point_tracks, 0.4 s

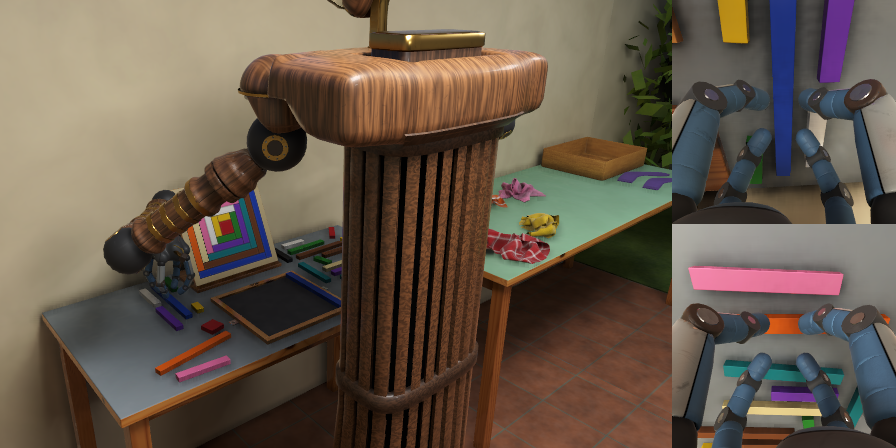R 159 142 1993, -1 93 36, -100 -3 5, 48, tips 0 -34 179, 34 0 178, 0 34 178, -34 0 178. L -527 204 1845, -5 94 33, -10 32 -94, 48, tips 0 34 179, 34 0 179, 1 -34 179, -34 0 179. Base. Camera 1715, 1 -93 -36
0: (382.7, 231.8, 1.950)
1: (391.2, 264.6, 1.992)
2: (371.4, 264.0, 1.995)
3: (0.000, -0.034, 0.179)
4: (0.034, 0.000, 0.178)
5: (0.000, 0.034, 0.178)
6: (-0.034, 0.000, 0.178)
10: (167.2, 252.1, 1.805)
11: (164.9, 291.9, 1.813)
12: (172.7, 282.7, 1.877)
13: (0.000, 0.034, 0.179)
14: (0.034, 0.000, 0.179)
15: (0.001, -0.034, 0.179)
16: (-0.034, 0.000, 0.179)
base: (0.000, 0.000, 0.000)

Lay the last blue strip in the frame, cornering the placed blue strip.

0: (382.7, 231.8, 1.950)
1: (391.2, 264.6, 1.992)
2: (371.5, 264.0, 1.995)
10: (169.8, 260.0, 1.818)
11: (167.5, 299.3, 1.826)
12: (175.1, 290.1, 1.889)
13: (0.000, 0.033, 0.179)
14: (0.032, 0.000, 0.179)
15: (0.000, -0.032, 0.179)
16: (-0.032, 0.000, 0.179)
